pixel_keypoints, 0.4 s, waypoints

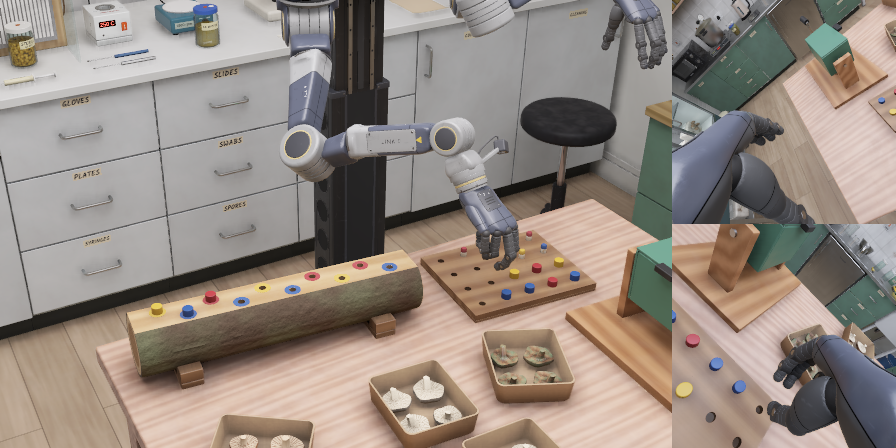R 291 62 1750, 0 86 51, 60 41 -69, 22, tips 15 28 124, 24 66 125, 7 65 125, -10 40 66, -21 39 59. L 586 -344 1920, 1 86 51, -47 -45 76, 96, tips 15 12 123, 21 -106 124, 4 -106 125, -13 -107 122, -28 -104 102. Base. Camera 1915, -1 -86 -51

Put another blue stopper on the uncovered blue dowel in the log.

R676494520662568520680585518t500500500i500499500m500500500r500500500l500500500 L796158500767232500807258500 B500501500
